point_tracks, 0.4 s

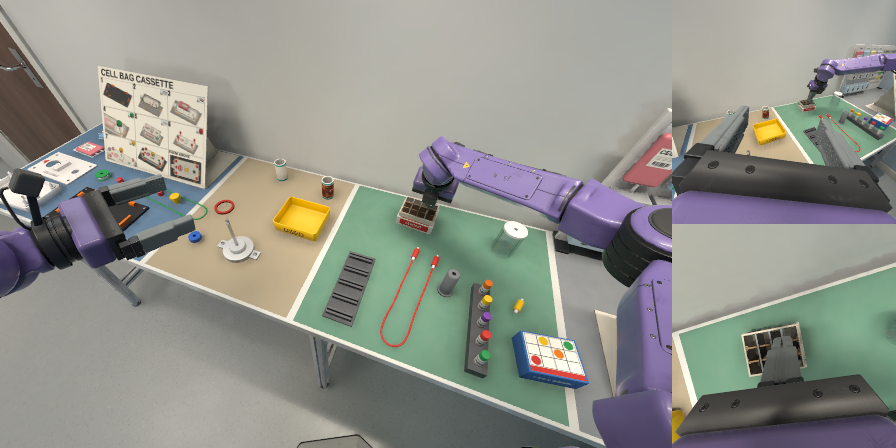R 253 -61 779, 19 32 93, 89 34 -30, 1. L -260 -32 458, 72 -39 57, 66 64 -39, 94. Base. Camera 624, 0 -66 -75
0: (435.7, 179.1, 0.668)
1: (426.0, 198.7, 0.783)
2: (433.8, 201.2, 0.776)
10: (75.3, 234.7, 0.390)
11: (185.9, 226.1, 0.436)
12: (154.1, 181.5, 0.481)
base: (0.000, 0.000, 0.000)

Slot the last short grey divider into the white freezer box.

0: (434.2, 183.6, 0.678)
1: (425.0, 202.2, 0.792)
2: (432.4, 204.6, 0.786)
10: (75.4, 234.7, 0.390)
11: (186.0, 226.1, 0.435)
12: (154.2, 181.5, 0.480)
